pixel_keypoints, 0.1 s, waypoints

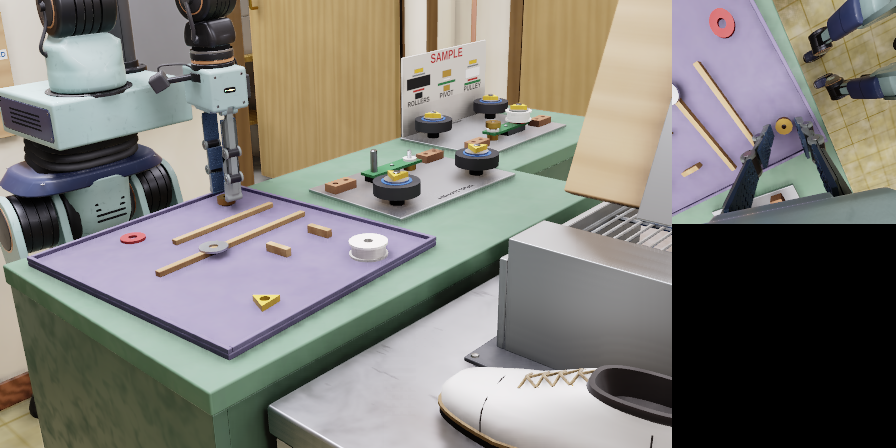R -173 -64 1218, 5 93 36, -56 -27 78, 39. Base. Camera 417, -4 -93 -36

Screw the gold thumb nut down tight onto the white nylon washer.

R382334504398453505381441502 B500500500
